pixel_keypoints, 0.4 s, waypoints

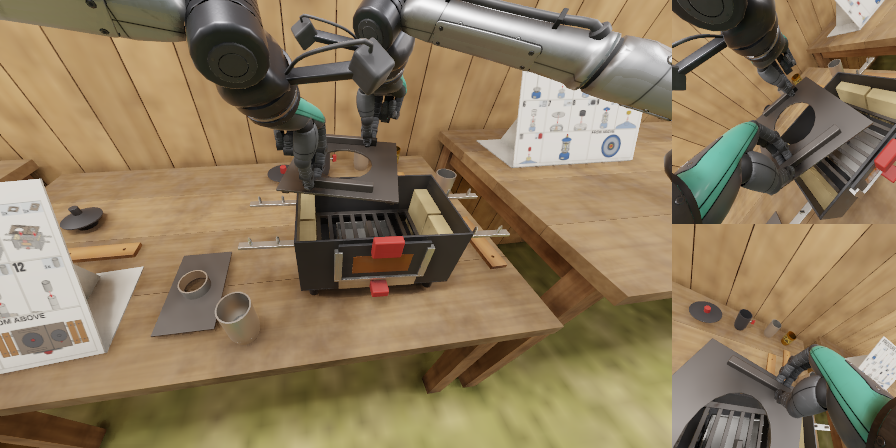R 61 -167 470, -1 71 71, 21 -69 69, 6, tips 14 39 123, 22 60 125, 6 60 125, -10 43 56, -22 42 51. L -40 -72 373, 0 70 71, -21 70 -69, 6, tips 16 -37 124, 22 -59 123, 7 -57 126, -10 -43 56, -22 -42 51. Base. Head -3 23. Camera 464, 2 -73 -68

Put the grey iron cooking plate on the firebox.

R538263496529374501530367492t505533483i499484493m499481490r500500500l501500500 L468306489473438497477427487t502466482i499511496m498524484r500500500l501501501 B500500500
